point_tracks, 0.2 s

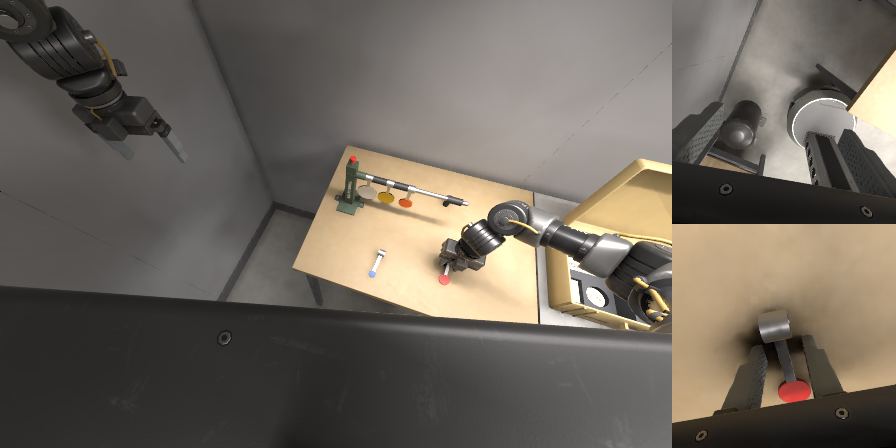R 367 134 793, 0 47 88, 91 36 -19, 35. L -386 -148 520, 0 48 88, 100 6 -3, 110. Camera 776, 0 -48 -88
0: (465.1, 250.3, 0.688)
1: (439.4, 260.9, 0.799)
2: (456.3, 267.5, 0.788)
10: (107.3, 102.1, 0.414)
11: (183.4, 155.0, 0.518)
12: (124.0, 151.8, 0.522)

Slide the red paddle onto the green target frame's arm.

0: (465.1, 250.3, 0.688)
1: (444.4, 262.9, 0.796)
2: (451.2, 265.5, 0.792)
10: (107.4, 102.1, 0.414)
11: (183.5, 155.0, 0.518)
12: (124.1, 151.9, 0.522)
